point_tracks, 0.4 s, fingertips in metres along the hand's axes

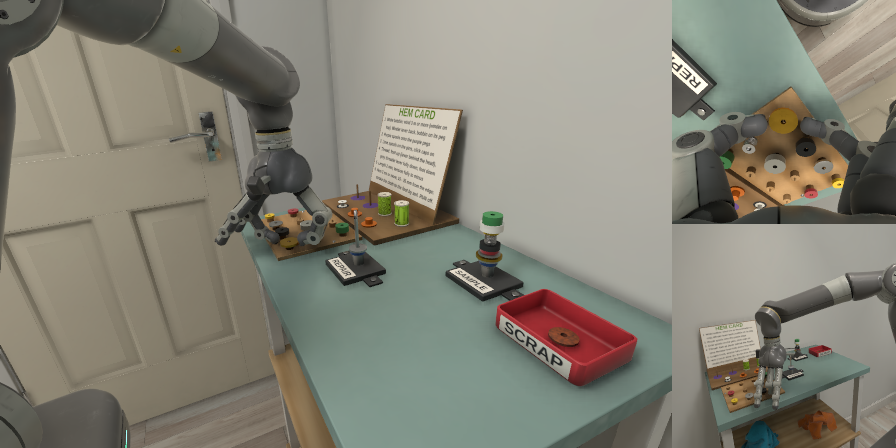R -88 33 670, 8 92 38, -95 -4 30, 38, tips 0 -32 158, 30 124 157, 0 30 160, -30 124 157. Base. Camera 300, -8 -92 -38
0: (279.1, 178.6, 0.624)
1: (302.4, 241.6, 0.661)
2: (273.9, 239.9, 0.678)
3 thumb: (0.000, -0.032, 0.158)
4 index: (0.030, 0.124, 0.157)
5 middle: (0.000, 0.030, 0.160)
6 ring: (-0.030, 0.124, 0.157)
base: (0.000, 0.000, 0.000)

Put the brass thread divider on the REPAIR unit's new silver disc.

0: (279.1, 178.6, 0.624)
1: (298.8, 241.4, 0.663)
2: (277.3, 240.1, 0.676)
3 thumb: (0.000, -0.025, 0.157)
4 index: (0.030, 0.122, 0.159)
5 middle: (0.000, 0.021, 0.159)
6 ring: (-0.030, 0.123, 0.158)
